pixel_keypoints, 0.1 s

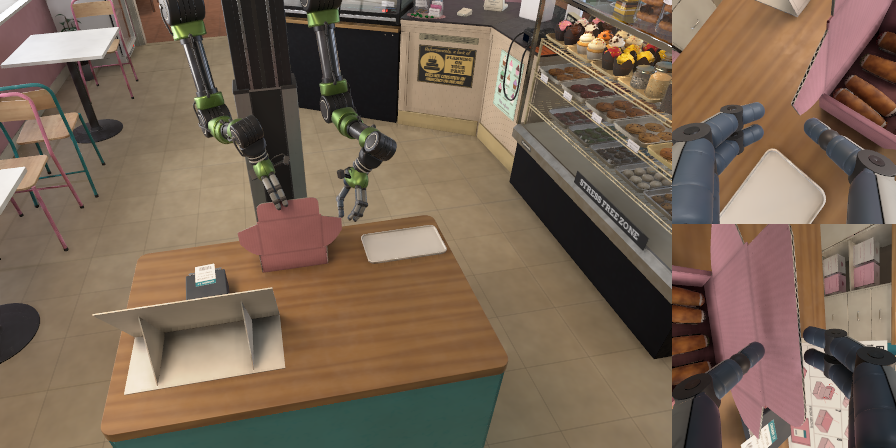R -163 -58 1485, 44 90 -5, 9 -10 -99, 36, tips 0 -27 146, 12 26 147, -12 26 146. L 37 -30 1560, -24 97 1, -64 -17 75, 37, tips 0 27 145, 12 -26 147, -12 -26 147. Base. Camera 1123, -4 -79 -62

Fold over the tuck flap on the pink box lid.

R428416500445471497445468503t500502500i500498500m500498500 L520429500504482502518487498t500502500i500498500m500499500 B500500500
